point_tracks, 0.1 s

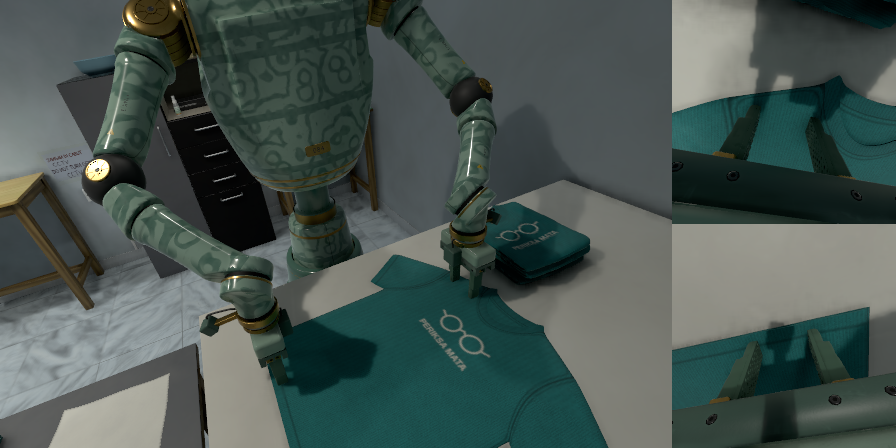R -110 264 649, 14 84 52, -37 -45 81, 50. L 280 131 757, 14 83 53, 37 45 -81, 50. Base. Camera 1311, -14 -84 -53
0: (260.5, 319.2, 0.587)
1: (281.0, 379.0, 0.621)
2: (272.3, 349.9, 0.678)
10: (466.1, 238.2, 0.693)
11: (474.1, 292.6, 0.728)
12: (452.7, 273.7, 0.785)
base: (0.000, 0.000, 0.000)

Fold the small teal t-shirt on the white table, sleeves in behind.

0: (260.8, 320.3, 0.587)
1: (281.3, 379.9, 0.622)
2: (272.6, 350.8, 0.679)
10: (466.1, 239.2, 0.694)
11: (474.0, 293.5, 0.730)
12: (452.6, 274.4, 0.786)
